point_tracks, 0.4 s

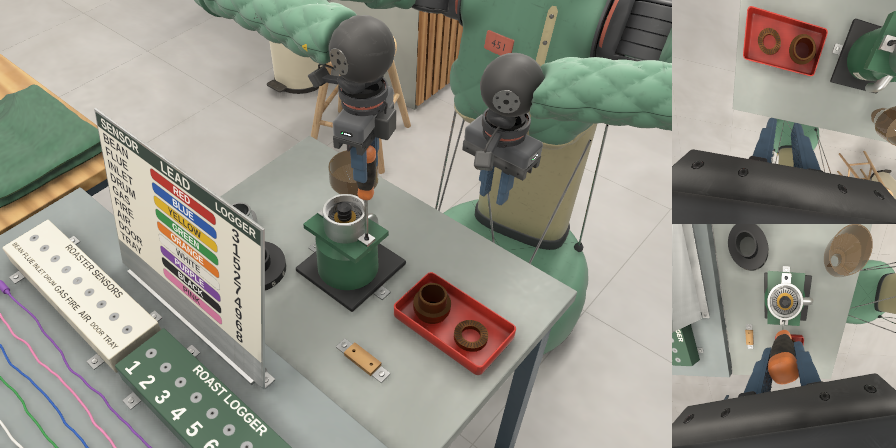R 46 -89 1039, 6 69 72, 46 -66 59, 29. L 259 -53 1089, 5 69 73, -72 -47 50, 22. Camera 989, -5 -69 -72
0: (362.7, 102.7, 0.952)
1: (357.8, 175.4, 1.024)
2: (371.3, 156.3, 1.053)
10: (502.9, 133.3, 1.002)
11: (482.5, 185.1, 1.100)
12: (504.2, 196.7, 1.079)

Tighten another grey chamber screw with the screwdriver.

0: (361.7, 104.5, 0.953)
1: (350.0, 169.8, 1.037)
2: (377.3, 165.4, 1.041)
10: (502.9, 133.1, 1.002)
11: (482.5, 185.0, 1.099)
12: (504.2, 196.5, 1.078)
